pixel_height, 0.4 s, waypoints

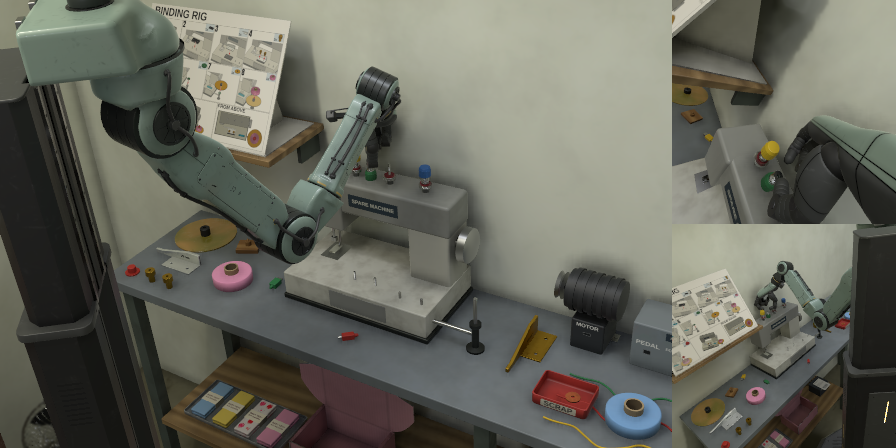R 5 881 1728, 0 100 4, -2 -4 100, 14, tips 22 33 129, 23 79 130, 8 53 89, -13 49 80. Base. Camera 1205, -4 52 86, 100 9 0

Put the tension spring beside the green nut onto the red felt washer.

R371169301500500500499t500499500i500500500m500500500r500500500 B500500500
